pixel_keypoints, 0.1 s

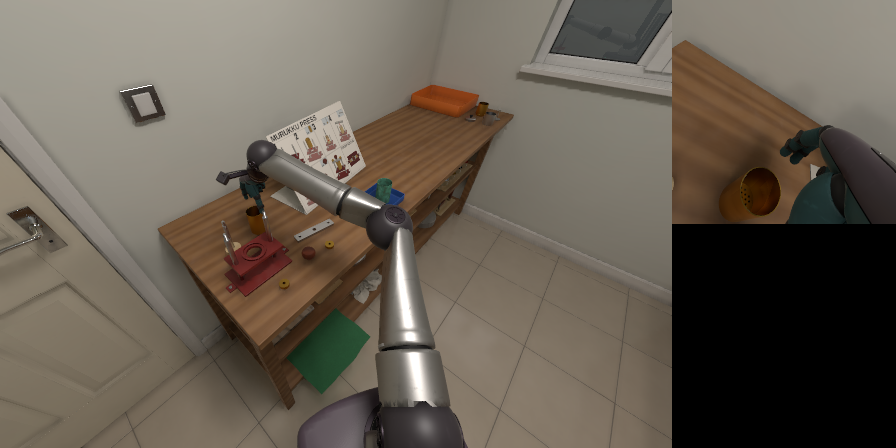R -261 -70 850, 0 73 68, -62 -54 58, 82, tips 15 -2 124, 24 96 125, 6 95 125, -10 40 66, -22 39 60. Base. Camera 649, 0 -73 -68

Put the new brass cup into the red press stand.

R410422507425483503411458509t500500500i500500500m500500500r500500500l500500499 B500500500
